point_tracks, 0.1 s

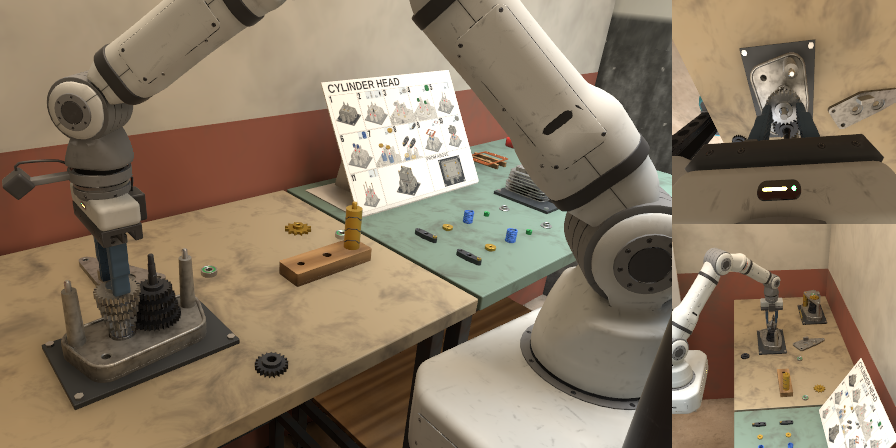R -284 69 714, -5 91 42, -63 -36 69, 34. Base. Camera 496, 6 -90 -42
0: (102.0, 189.9, 0.663)
1: (121.1, 286.1, 0.695)
2: (106.3, 268.1, 0.733)
base: (0.000, 0.000, 0.000)

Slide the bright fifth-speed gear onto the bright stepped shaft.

0: (103.8, 168.7, 0.652)
1: (123.4, 267.4, 0.684)
2: (107.7, 250.3, 0.721)
